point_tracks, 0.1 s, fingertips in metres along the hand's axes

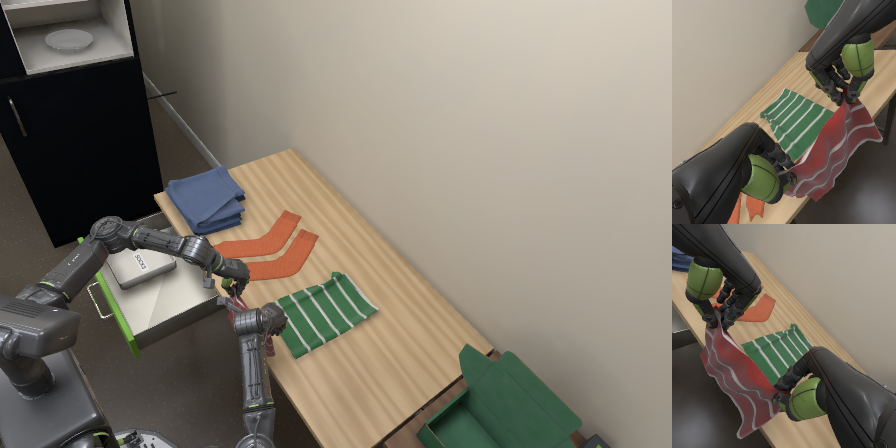R -207 303 1339, -20 65 73, 51 -57 65, 0, tips 15 37 124, 21 51 126, 6 53 126, -12 47 122, -28 49 109. L -302 209 1409, -11 73 68, -93 15 -32, 0, tips 16 -32 124, 21 -46 124, 3 -45 124, -13 -47 121, -28 -49 109. Base. Camera 2217, 14 -68 -72
0: (267.5, 305.4, 1.251)
1: (261.7, 329.4, 1.332)
2: (266.0, 324.4, 1.345)
3 thumb: (0.015, 0.037, 0.124)
4 index: (0.021, 0.051, 0.126)
5 middle: (0.006, 0.053, 0.126)
6 ring: (-0.012, 0.047, 0.122)
7 little: (-0.028, 0.049, 0.109)
10: (235.2, 265.3, 1.327)
11: (233.2, 291.9, 1.405)
12: (239.8, 290.6, 1.412)
13 thumb: (0.016, -0.032, 0.124)
14 index: (0.021, -0.046, 0.124)
15 middle: (0.003, -0.045, 0.124)
16 ring: (-0.013, -0.047, 0.121)
17 little: (-0.028, -0.049, 0.109)
base: (0.000, 0.000, 0.000)

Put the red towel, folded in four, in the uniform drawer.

0: (267.0, 304.7, 1.252)
1: (261.3, 328.7, 1.333)
2: (265.5, 323.8, 1.346)
3 thumb: (0.020, 0.076, 0.103)
4 index: (0.019, 0.027, 0.114)
5 middle: (0.005, 0.041, 0.120)
7 little: (-0.027, 0.049, 0.109)
10: (234.4, 264.3, 1.330)
11: (232.5, 291.0, 1.408)
12: (239.0, 289.7, 1.414)
13 thumb: (0.020, -0.069, 0.105)
14 index: (0.018, -0.026, 0.113)
15 middle: (0.005, -0.037, 0.119)
16 ring: (-0.013, -0.048, 0.122)
base: (-0.001, 0.004, 0.000)
